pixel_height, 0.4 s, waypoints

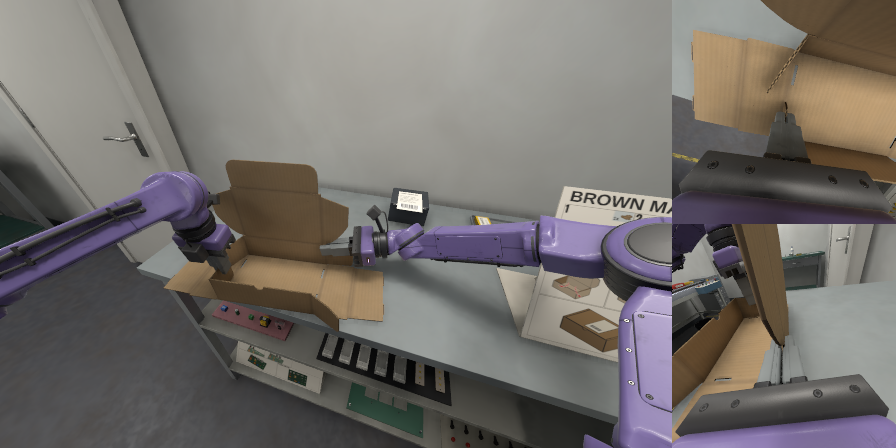R -26 392 420, -97 20 11, 11 -4 99, 6. L -265 394 360, 1 99 14, 99 1 -14, 2. Base. Camera 454, 0 60 80, 100 0 0

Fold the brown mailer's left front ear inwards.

R324248059499500499494 L235273059501596500498 B500500500
